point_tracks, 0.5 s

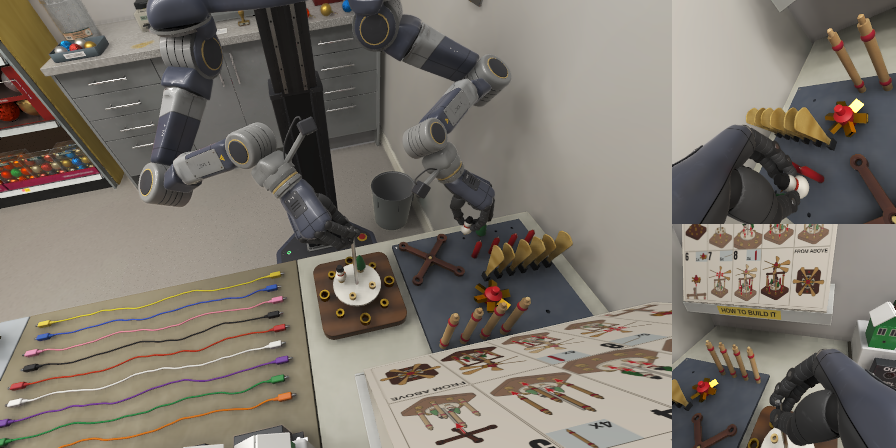R 26 15 612, 70 37 61, 18 74 -65, 1, tips 15 38 124, 24 54 125, 6 54 125, -10 43 56, -22 42 51. L 310 -3 753, 20 61 76, -86 -27 44, 9, tips 15 -32 124, 23 -59 125, 7 -54 125, -10 -43 56, -22 -42 51. Base. Camera 708, -9 -65 -76
0: (300.6, 204.9, 0.539)
1: (347.8, 226.6, 0.619)
2: (350.1, 234.8, 0.605)
3: (0.015, 0.038, 0.124)
4: (0.024, 0.054, 0.125)
5: (0.006, 0.054, 0.125)
6: (-0.010, 0.043, 0.056)
7: (-0.022, 0.042, 0.051)
10: (474.9, 185.4, 0.661)
11: (461.6, 219.9, 0.759)
12: (474.6, 223.2, 0.747)
13: (0.015, -0.032, 0.124)
14: (0.023, -0.059, 0.125)
15: (0.007, -0.054, 0.125)
16: (-0.010, -0.043, 0.056)
17: (-0.022, -0.042, 0.051)
base: (0.000, 0.000, 0.000)

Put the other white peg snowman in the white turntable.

0: (305.1, 217.3, 0.519)
1: (345.4, 228.1, 0.617)
2: (351.2, 234.7, 0.605)
3: (0.016, 0.049, 0.121)
4: (0.023, 0.051, 0.124)
5: (0.006, 0.049, 0.124)
6: (-0.010, 0.043, 0.055)
7: (-0.021, 0.041, 0.051)
10: (419.7, 201.6, 0.639)
11: (416.1, 235.8, 0.735)
12: (423.1, 240.4, 0.723)
13: (0.016, -0.039, 0.122)
14: (0.023, -0.054, 0.124)
15: (0.006, -0.051, 0.123)
16: (-0.010, -0.042, 0.056)
17: (-0.021, -0.042, 0.051)
